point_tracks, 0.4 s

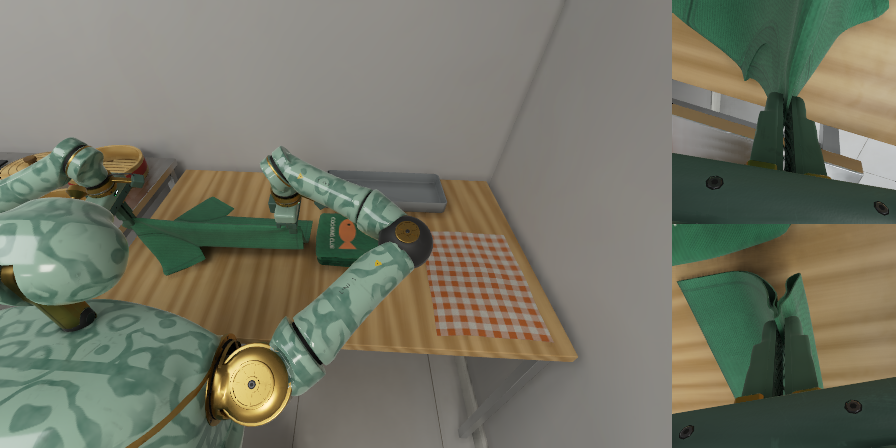R -110 9 810, 0 59 81, -6 81 -59, 4. L -544 -12 825, -1 59 81, -6 81 -59, 4. Base. Camera 700, 1 -74 -68
0: (286.9, 196.2, 0.713)
1: (293.1, 222.9, 0.817)
2: (291.8, 230.4, 0.803)
10: (101.7, 187.6, 0.728)
11: (126.8, 222.2, 0.818)
12: (130.8, 215.0, 0.832)
base: (0.000, 0.000, 0.000)

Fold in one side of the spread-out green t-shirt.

0: (281.3, 184.1, 0.651)
1: (289.6, 210.5, 0.761)
2: (288.5, 217.5, 0.751)
10: (79.1, 175.0, 0.666)
11: (112.2, 208.7, 0.766)
12: (115.5, 201.9, 0.776)
